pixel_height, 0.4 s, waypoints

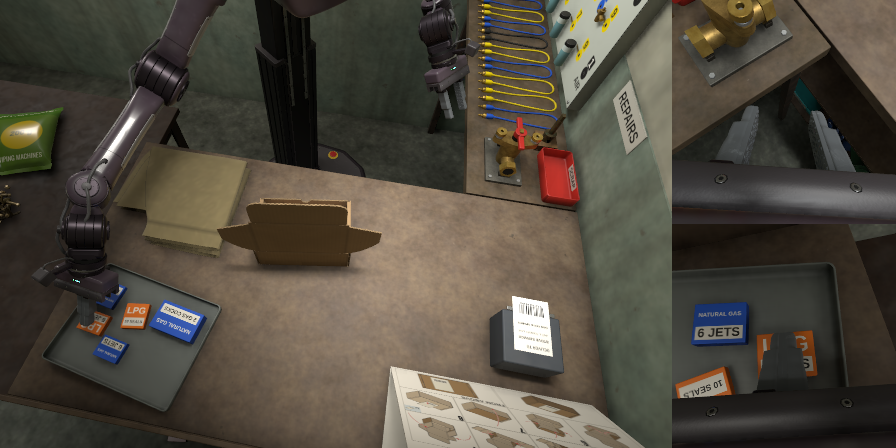R -504 814 212, -20 75 -63, -95 0 31, 0. L 339 722 754, 40 79 -47, -76 0 -65, 44. Base. Camera 857, 3 87 48, 100 -3 0

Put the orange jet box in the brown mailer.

R092298064500500500553 L454108135500500500500 B500500500
